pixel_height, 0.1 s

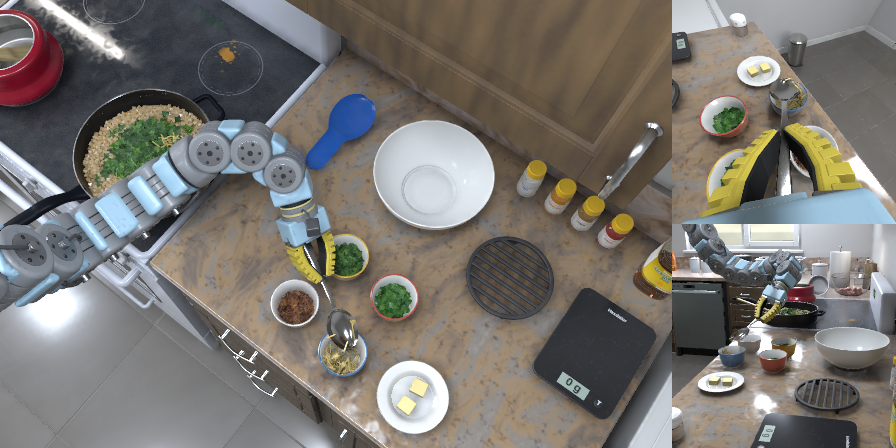R -42 1236 407, 27 68 -68, -79 -24 -56, 3. Base. Camera 1375, -1 92 38, 100 1 0

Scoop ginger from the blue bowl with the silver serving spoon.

R321276139500500500497 B500500500
